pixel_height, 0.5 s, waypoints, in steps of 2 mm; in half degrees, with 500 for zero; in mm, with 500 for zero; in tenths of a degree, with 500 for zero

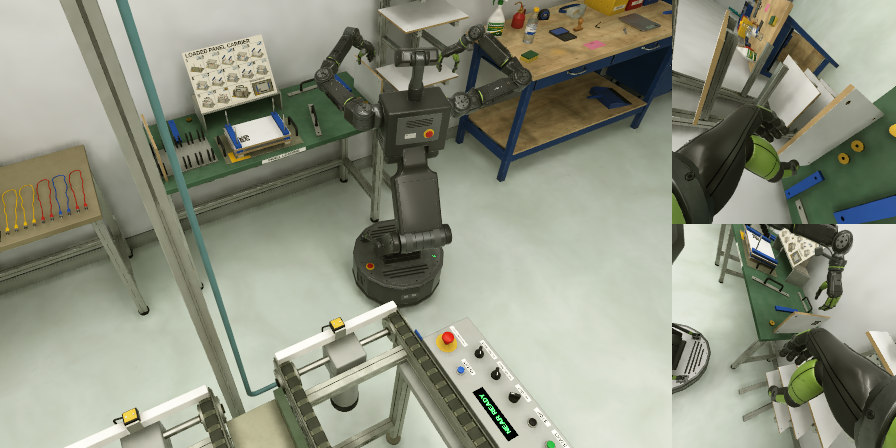R 526 1273 2228, -1 100 1, -97 -1 24, 51, tips 15 14 124, 21 79 125, 4 80 125, -13 80 121, -28 82 110. L 134 1336 2437, -13 95 27, -89 0 -45, 45, tips 15 -17 124, 21 -76 125, 4 -77 125, -13 -77 122, -28 -79 110. Base. Camera 2442, -1 73 68, 100 1 0

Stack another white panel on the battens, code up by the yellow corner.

R446068584500500500499t500500500i500501500m500500501r500500500l500500500 L368060541501499501501t500500500i500500500m500500500r500499500l500500500 B500500500
